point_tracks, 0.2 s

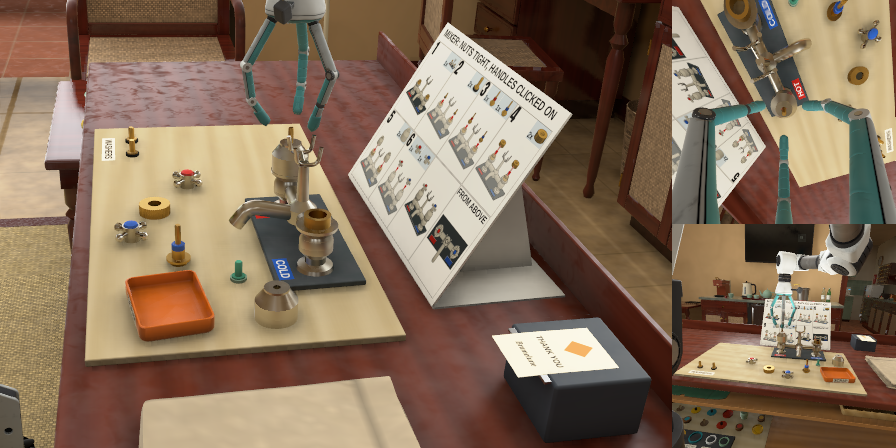R -64 -156 1303, -5 89 46, -76 -33 55, 64, tips 0 -39 200, 33 19 199, -33 19 200. Base. Camera 626, 6 -89 -45
0: (293.3, 33.4, 1.248)
1: (312.5, 122.8, 1.280)
2: (269.6, 107.5, 1.326)
3: (0.000, -0.039, 0.200)
4: (0.033, 0.019, 0.199)
5: (-0.033, 0.019, 0.200)
base: (0.000, 0.000, 0.000)

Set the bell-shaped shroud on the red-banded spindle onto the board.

0: (293.4, 42.5, 1.254)
1: (312.7, 131.4, 1.285)
2: (269.6, 115.6, 1.333)
3: (0.000, -0.039, 0.199)
5: (-0.034, 0.020, 0.200)
